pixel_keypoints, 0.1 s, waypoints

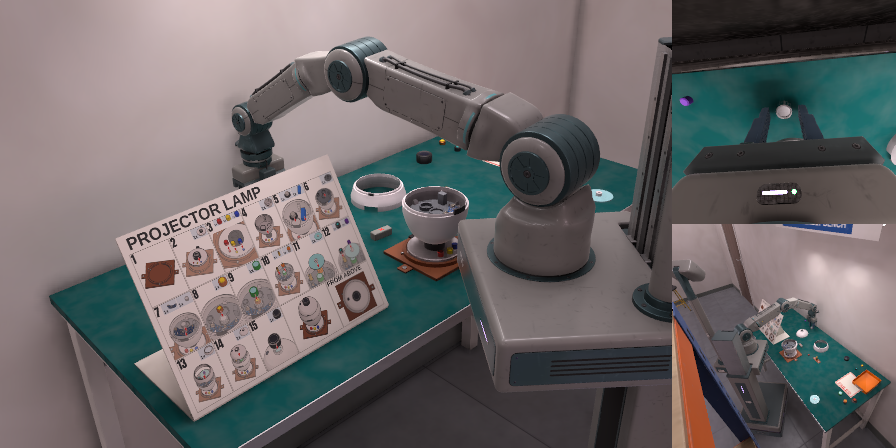R -164 -30 1653, 6 88 47, 76 -35 55, 40. Base. Camera 790, -5 -88 -48

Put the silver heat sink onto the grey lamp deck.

R422410502416490502438476502 B500500500
